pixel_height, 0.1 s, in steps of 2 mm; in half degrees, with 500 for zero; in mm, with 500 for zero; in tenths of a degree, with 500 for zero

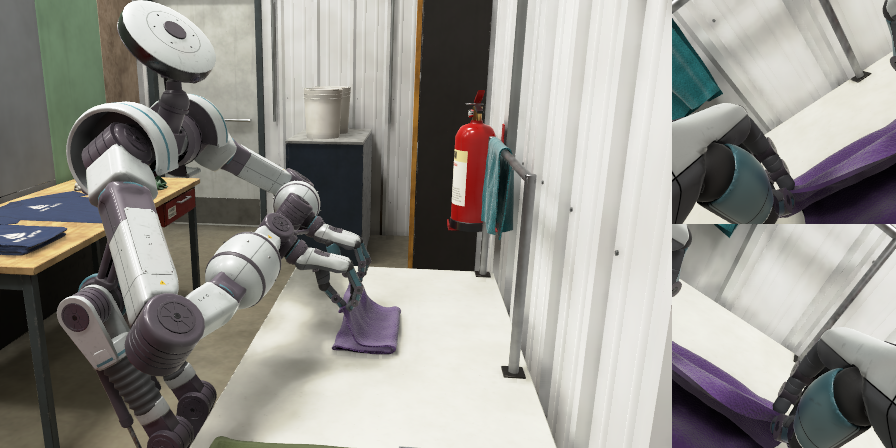R 25 584 1408, 29 96 -3, 95 -30 -12, 0, tips 23 51 151, 29 73 154, 6 70 153. L 54 585 1602, 29 96 -4, -95 29 12, 0, tips 21 -54 151, 28 -72 154, 5 -66 152. Base. Camera 1502, 0 26 97, 100 0 0

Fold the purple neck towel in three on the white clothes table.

R350298465t502525489i501480491m500492496 L358272465t505476489i501521491m501506497 B500500500
